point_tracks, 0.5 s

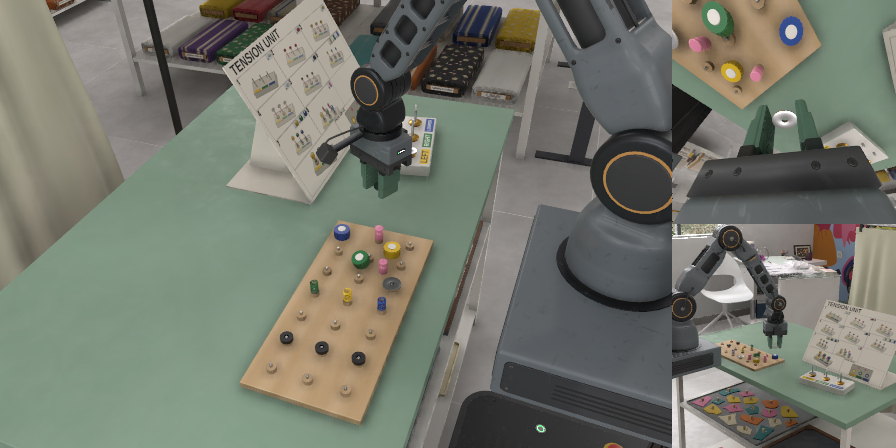R 76 -70 1025, 4 78 63, -63 -47 62, 29. Base. Camera 701, -4 -77 -63
0: (379.6, 120.8, 0.950)
1: (389.0, 188.6, 1.010)
2: (369.7, 176.6, 1.040)
base: (0.000, 0.000, 0.000)

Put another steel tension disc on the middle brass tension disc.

0: (395.2, 83.9, 1.032)
1: (398.7, 149.0, 1.092)
2: (389.0, 137.8, 1.124)
